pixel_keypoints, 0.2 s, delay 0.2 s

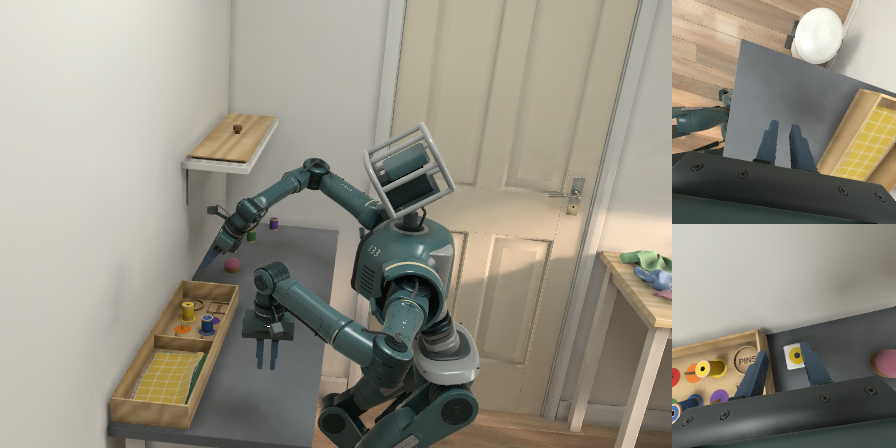R -385 109 1997, -64 70 31, 5 -36 93, 44. L -154 308 1483, -9 93 36, -100 -7 -6, 17. Base. Camera 1752, 9 -93 -36

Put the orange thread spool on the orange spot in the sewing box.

R402497535377545533382530536 L433634500
